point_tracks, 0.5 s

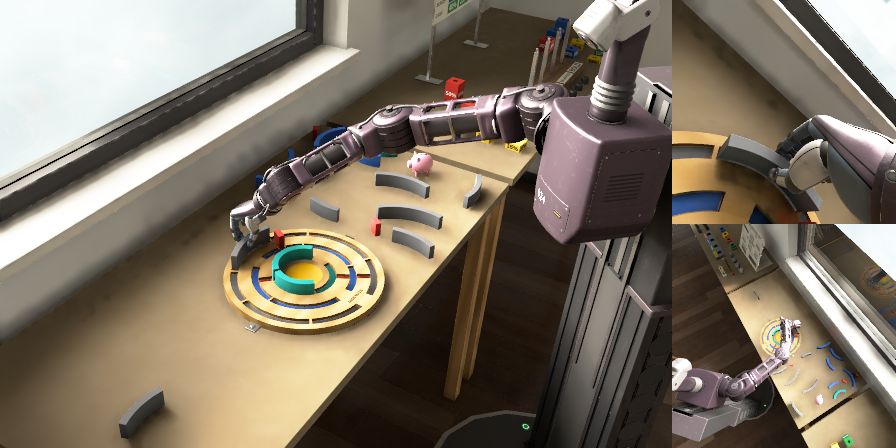R -202 37 1700, -5 82 57, -85 -34 41, 9, tips 12 26 104, 20 47 106, 5 48 105, -9 33 53, -16 30 50. Base. Camera 1847, 3 -82 -56
0: (243.1, 194.0, 1.633)
1: (249.2, 241.8, 1.694)
2: (238.8, 237.2, 1.706)
3: (0.012, 0.026, 0.104)
4: (0.020, 0.047, 0.106)
5: (0.005, 0.048, 0.105)
6: (-0.009, 0.033, 0.053)
7: (-0.016, 0.030, 0.050)
base: (0.000, 0.000, 0.000)

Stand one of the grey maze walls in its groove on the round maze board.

0: (243.5, 197.9, 1.638)
1: (247.8, 244.7, 1.702)
2: (240.7, 241.6, 1.710)
3: (0.013, 0.034, 0.102)
4: (0.019, 0.043, 0.104)
5: (0.005, 0.045, 0.103)
6: (-0.009, 0.033, 0.052)
